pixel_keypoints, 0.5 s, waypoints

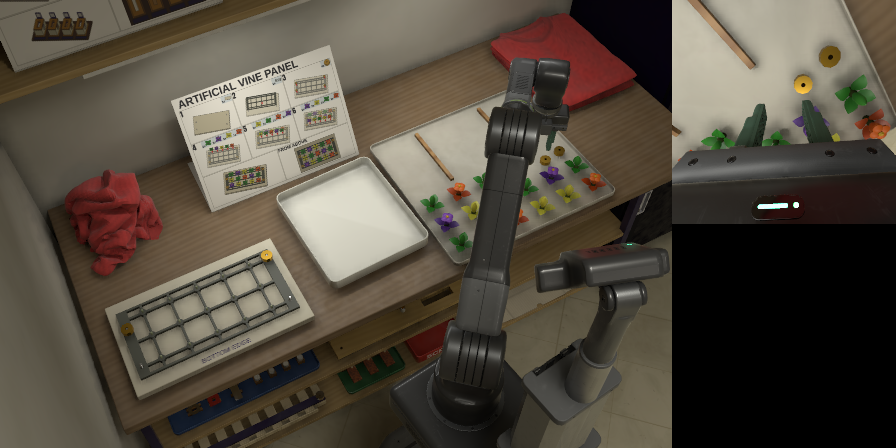R 508 -201 1943, 5 61 79, 99 6 -11, 42. Base. Camera 1520, -5 -61 -79

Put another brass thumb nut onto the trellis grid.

R735313512714361514738369509 B500500500
